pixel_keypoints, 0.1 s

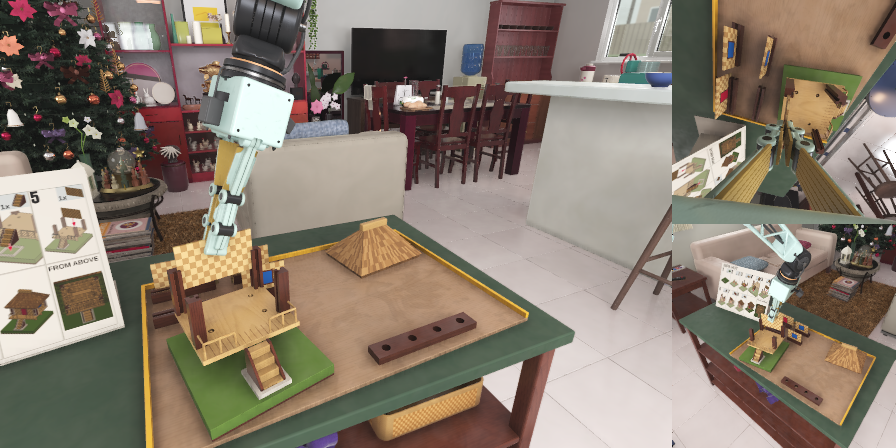R -187 25 592, -28 95 17, 59 31 -75, 3. Base. Camera 435, -1 -92 -39

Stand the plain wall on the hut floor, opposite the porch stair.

R398429512379536509383542516 B500500500
